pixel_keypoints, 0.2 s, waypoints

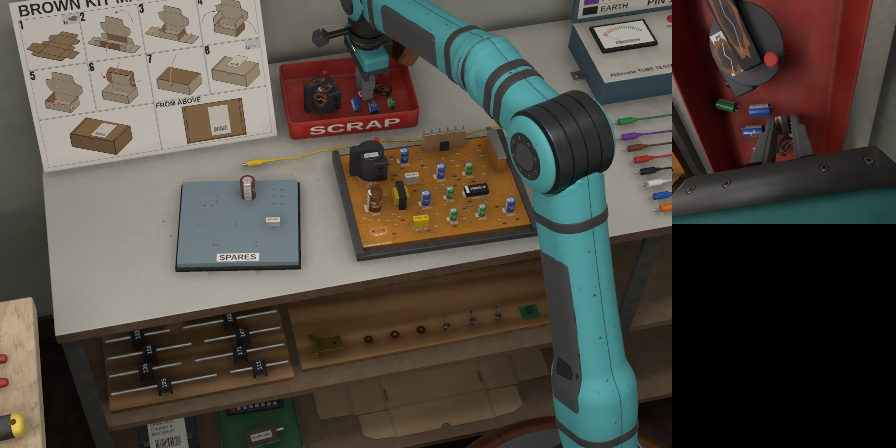R 54 -254 2099, -1 63 77, -33 -73 60, 20. Camera 2287, 1 -63 -77

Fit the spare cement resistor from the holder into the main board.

R531220497531303497524283497
